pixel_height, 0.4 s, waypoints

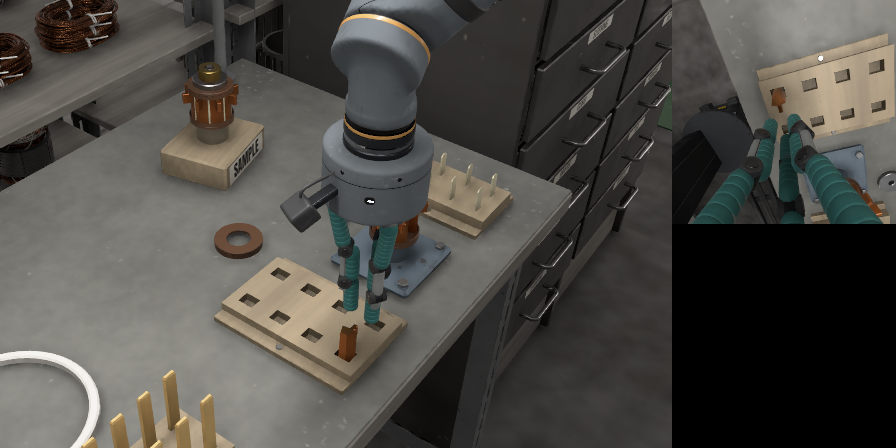R 57 616 648, 1 100 1, -99 1 15, 16. Camera 689, 3 62 78, 100 -4 0

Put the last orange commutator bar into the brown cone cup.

R359306070499494501500
